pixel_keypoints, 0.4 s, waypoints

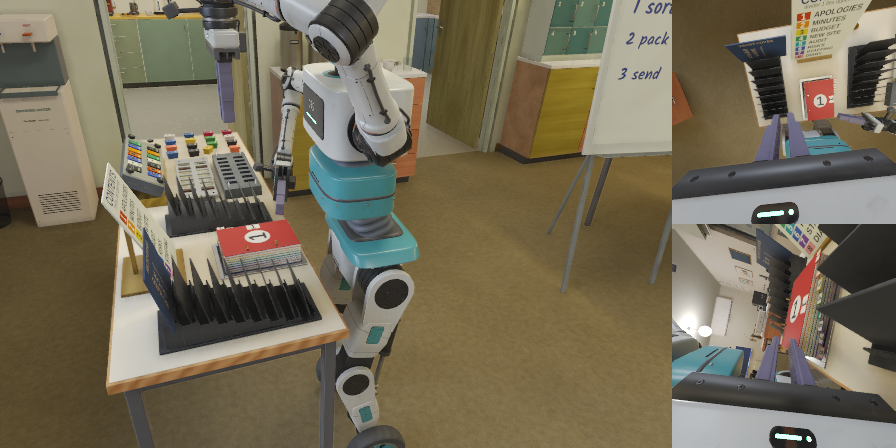R -170 -50 1407, 5 63 -78, -15 77 61, 18. L -221 -223 951, -3 88 48, -35 -46 82, 14. Base. Camera 1540, 3 -87 -49

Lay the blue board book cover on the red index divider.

R429428420438462426432476426 L386244500390333500393340500 B500500500
